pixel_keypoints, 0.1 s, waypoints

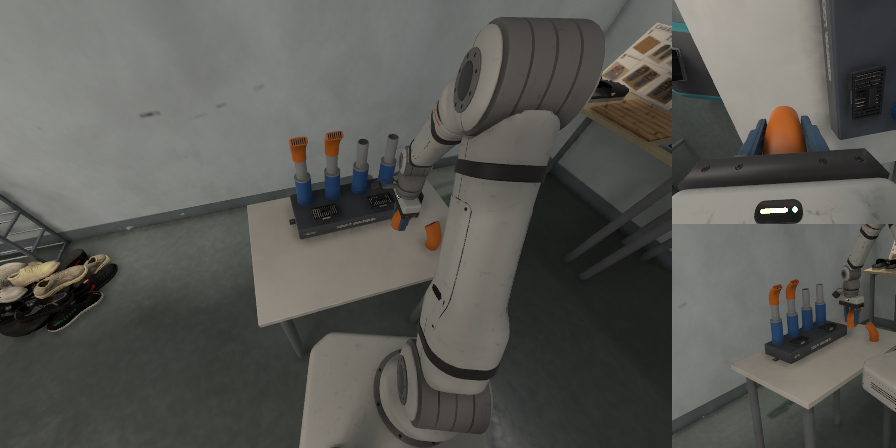R 196 -13 795, 1 62 78, -13 -78 62, 48. Base. Camera 753, 0 -62 -79

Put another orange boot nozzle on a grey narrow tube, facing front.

R560390436551452446554432441 B501500500
